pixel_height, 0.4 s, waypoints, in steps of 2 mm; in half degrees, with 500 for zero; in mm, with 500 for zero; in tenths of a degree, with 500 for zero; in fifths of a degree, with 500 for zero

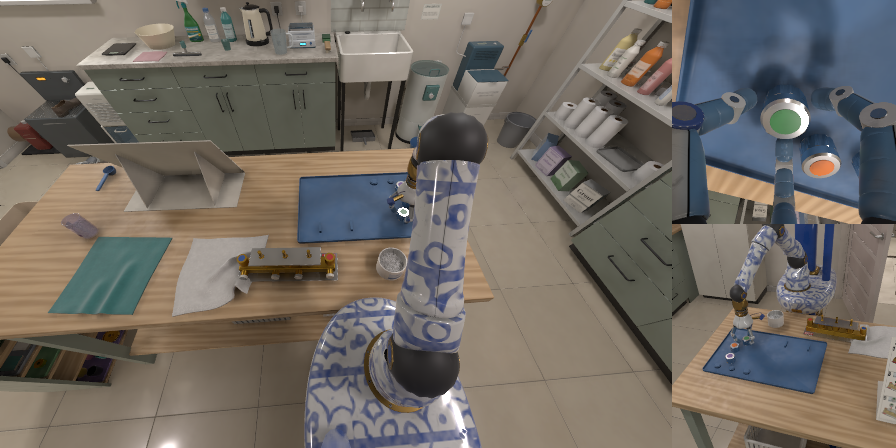R 245 681 543, -1 100 0, -3 0 100, 54, tips 0 -35 147, 30 17 147, -30 17 146. Base. Head -4 54. Camera 1588, 0 81 59, 100 0 0

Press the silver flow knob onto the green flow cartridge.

R403213452500500500493t500505500i495497500m504497500
